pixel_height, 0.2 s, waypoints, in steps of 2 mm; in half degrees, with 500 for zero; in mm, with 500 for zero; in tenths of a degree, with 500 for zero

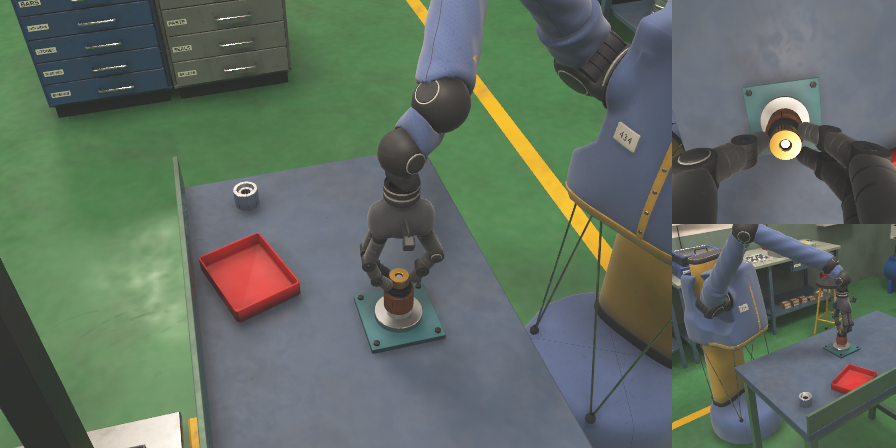R 73 906 895, 0 100 0, -100 0 -3, 30, tips 0 -27 176, 15 24 178, -15 26 178. Base. Camera 1886, -3 66 75, 100 5 0

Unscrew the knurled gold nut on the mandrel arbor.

R399273490500534500505t500497500i500504500m500504500
